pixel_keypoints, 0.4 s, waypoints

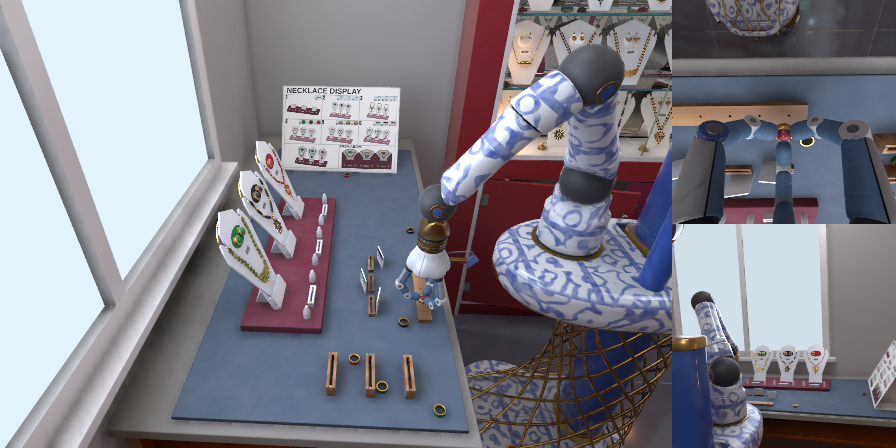R 197 170 993, -1 84 55, -56 45 -70, 16, tips 0 -16 132, 14 8 132, -13 7 132. Base. Camera 1602, -1 -84 -55

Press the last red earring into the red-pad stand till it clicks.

R573506541560565533557570543t500509494i488493491m512493491 B500500500
